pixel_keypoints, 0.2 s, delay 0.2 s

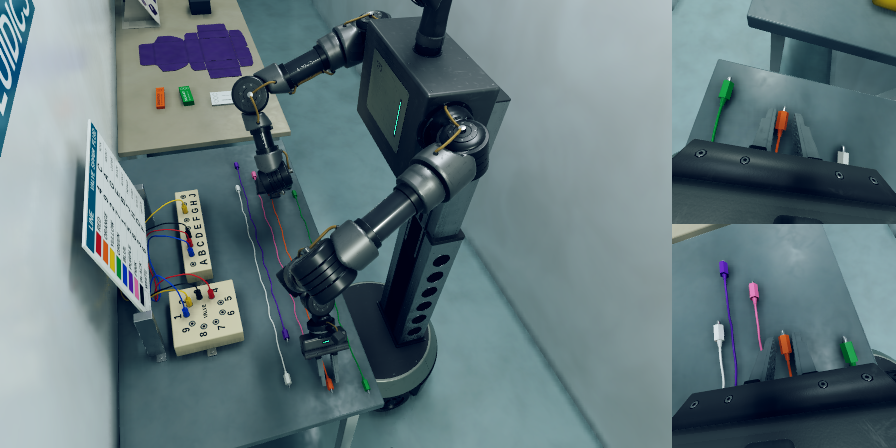R -228 -122 1636, -24 6 97, 95 -16 25, 23. L -16 386 1182, 14 98 15, -95 18 -25, 23. Base. Camera 1155, 8 -68 -73

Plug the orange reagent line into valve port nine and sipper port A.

R437442506427451506440448506 L486665508484735508501728508 B500500500
